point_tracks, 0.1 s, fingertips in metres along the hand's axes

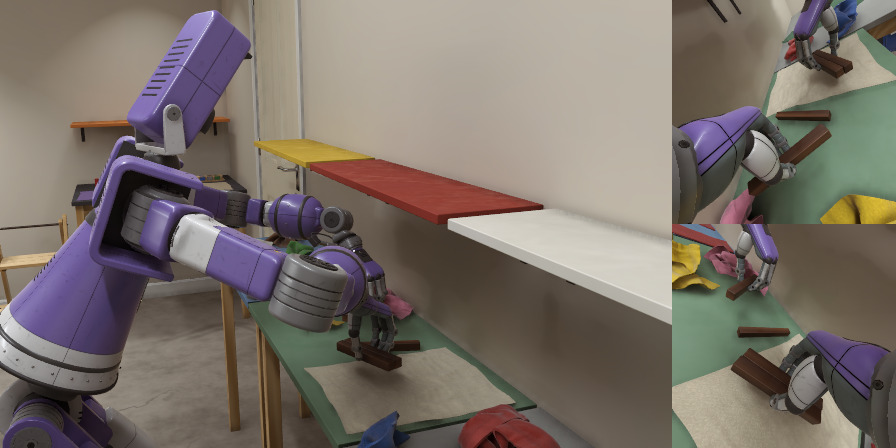R 66 257 1340, 2 98 22, 71 -17 69, 33, tips 15 21 124, 21 69 125, 4 69 125, -12 68 121. L 70 199 1588, 2 98 22, -71 -14 69, 14, tips 16 -31 124, 21 -60 125, 3 -59 125, -13 -57 122. Base. Camera 605, -2 -98 -22
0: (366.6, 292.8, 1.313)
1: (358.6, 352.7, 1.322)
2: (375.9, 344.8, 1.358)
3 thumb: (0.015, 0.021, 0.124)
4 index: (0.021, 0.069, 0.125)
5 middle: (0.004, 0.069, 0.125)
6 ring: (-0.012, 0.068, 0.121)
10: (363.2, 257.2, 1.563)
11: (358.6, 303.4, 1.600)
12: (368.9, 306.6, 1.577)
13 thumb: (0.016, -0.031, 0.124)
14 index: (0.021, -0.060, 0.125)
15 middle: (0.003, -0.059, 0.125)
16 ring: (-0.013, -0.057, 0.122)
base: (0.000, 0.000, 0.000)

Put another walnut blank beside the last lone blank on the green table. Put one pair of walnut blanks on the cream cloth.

0: (374.1, 296.7, 1.299)
1: (367.6, 355.6, 1.314)
2: (381.8, 350.5, 1.337)
3 thumb: (0.016, 0.039, 0.120)
4 index: (0.020, 0.059, 0.123)
5 middle: (0.005, 0.065, 0.123)
6 ring: (-0.013, 0.066, 0.121)
10: (367.4, 260.9, 1.548)
11: (365.2, 308.0, 1.582)
12: (370.4, 310.2, 1.566)
13 thumb: (0.016, -0.046, 0.119)
14 index: (0.021, -0.052, 0.122)
15 middle: (0.004, -0.056, 0.124)
16 ring: (-0.013, -0.055, 0.121)
